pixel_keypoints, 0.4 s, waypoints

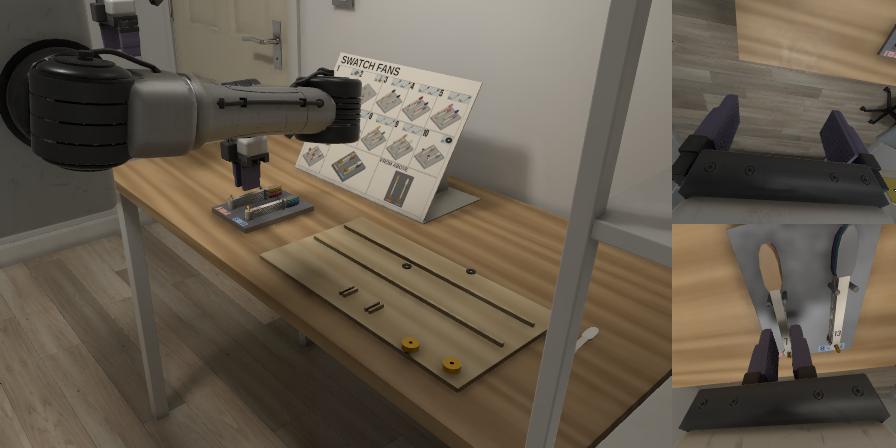R -184 -89 1259, 0 90 44, 65 34 -69, 18. L -462 -380 1305, 0 90 44, 63 35 -70, 94. Base. Camera 538, 0 -90 -44

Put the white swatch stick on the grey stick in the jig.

R459375416454457425468470416 B500500500
